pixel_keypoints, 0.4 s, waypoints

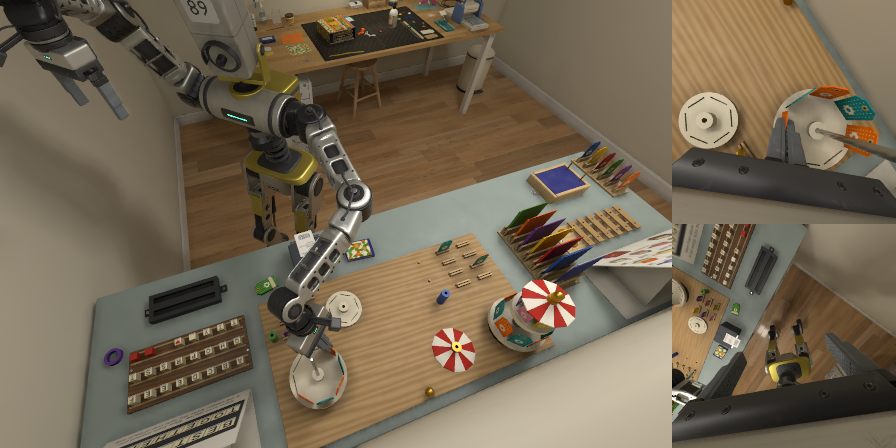R -485 -244 619, 2 58 82, -90 -35 27, 110. L -23 311 766, 39 67 62, -45 73 -51, 1. Base. Camera 921, -2 -58 -82

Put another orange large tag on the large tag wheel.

L469649503489685505492678500
